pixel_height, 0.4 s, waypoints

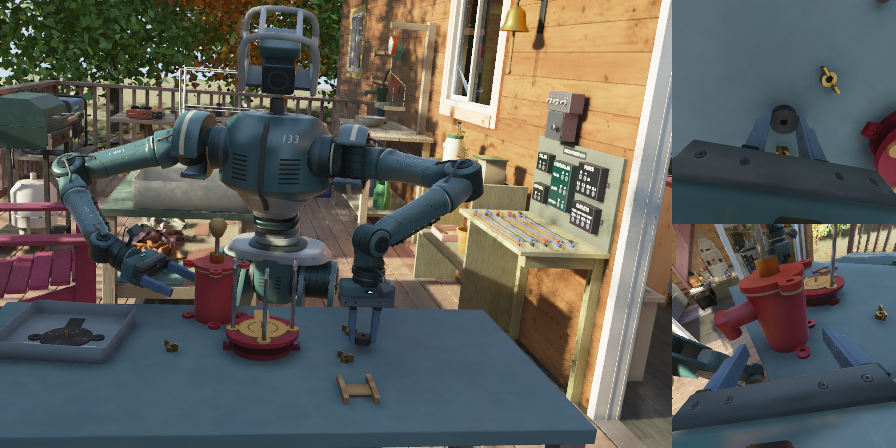R -320 521 1441, 93 27 -26, -27 0 -96, 102. L 97 557 1298, 0 100 0, -99 0 -12, 34. Base. Camera 587, 2 24 97, 100 -7 0

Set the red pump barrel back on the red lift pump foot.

R205293051500500500500 L365294121500519500466 B500500500
